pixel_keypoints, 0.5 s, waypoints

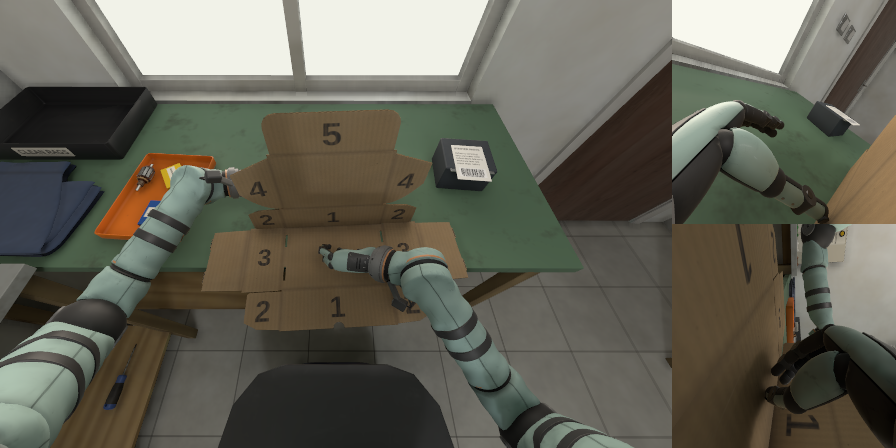R -3 60 534, -30 -18 94, -95 -5 -31, 12, tips 11 28 104, 17 52 105, 3 52 105. L -88 -83 545, 89 44 5, -38 81 -45, 81, tips 14 10 103, 18 -89 104, 3 -90 105. Base. Head 0 45. Camera 1262, 0 -52 -85

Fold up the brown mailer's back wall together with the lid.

R518569516506542515489542511t522493501i500500499 L401444412449508470462450475t505503499i500500500m500500501 B500500500
